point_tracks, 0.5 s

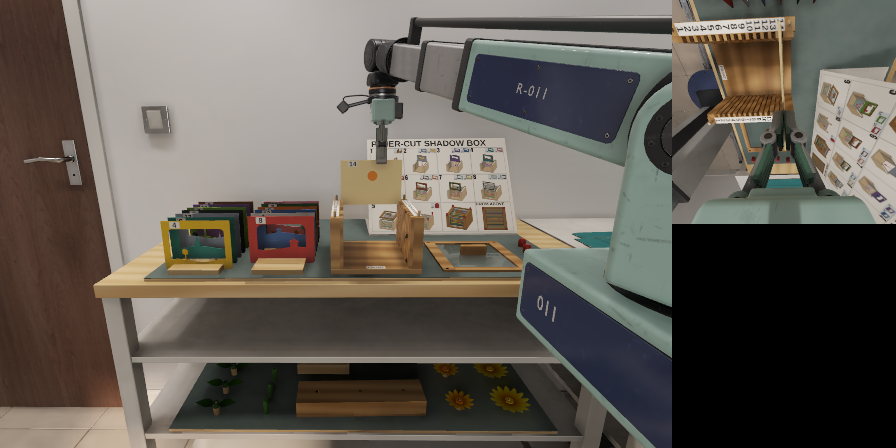R 110 -160 879, 2 97 26, 2 -26 97, 1. Base. Camera 1108, -1 -97 -25
0: (381.2, 105.1, 0.849)
1: (380.7, 157.3, 0.869)
2: (379.9, 156.6, 0.889)
base: (0.000, 0.000, 0.000)

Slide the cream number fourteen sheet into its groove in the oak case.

0: (380.3, 142.8, 0.870)
1: (379.9, 192.8, 0.891)
2: (379.1, 191.4, 0.911)
